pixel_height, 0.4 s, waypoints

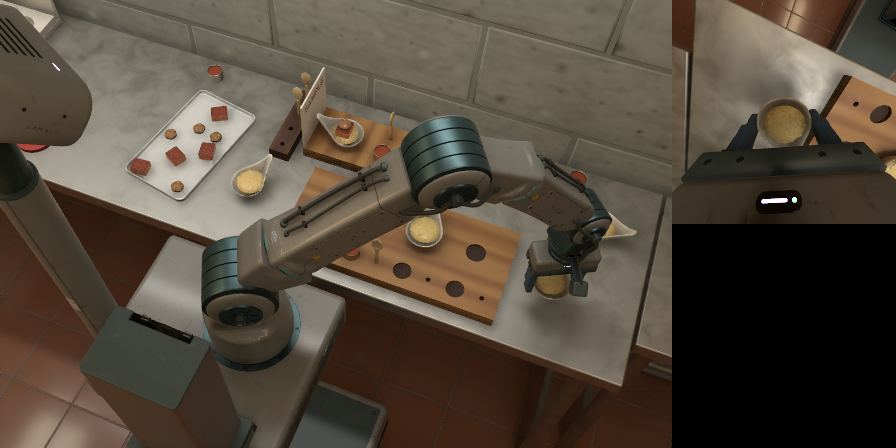R 374 1205 628, 1 100 -1, -100 1 -8, 71. Base. Camera 1279, -1 85 53, 100 1 0

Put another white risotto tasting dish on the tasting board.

R498250087501539500496 B500500500
